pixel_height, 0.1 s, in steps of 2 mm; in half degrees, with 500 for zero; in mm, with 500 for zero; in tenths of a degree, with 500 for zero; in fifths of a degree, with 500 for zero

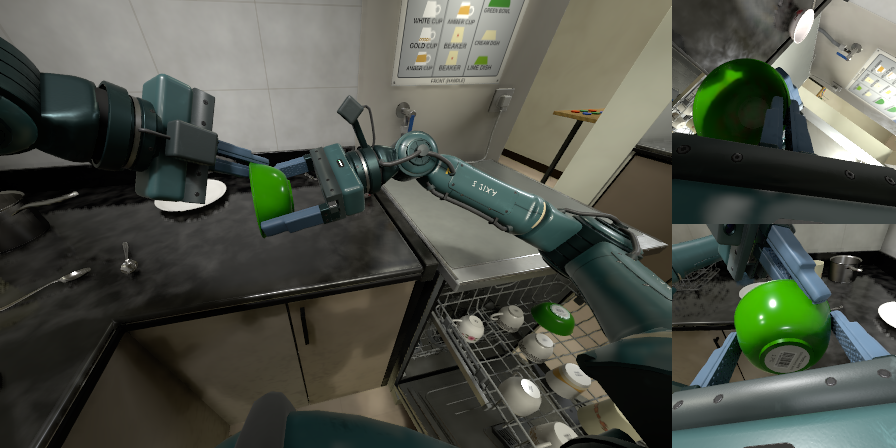R -92 160 272, -96 20 -22, -26 -19 95, 98. L -108 123 292, 56 51 65, 14 -83 54, 5. Base. Head -14 37. Camera 1226, 0 60 80, 100 0 0

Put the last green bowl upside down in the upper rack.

R269198533500500500498 L256166552500500500520 B500500500 E501500
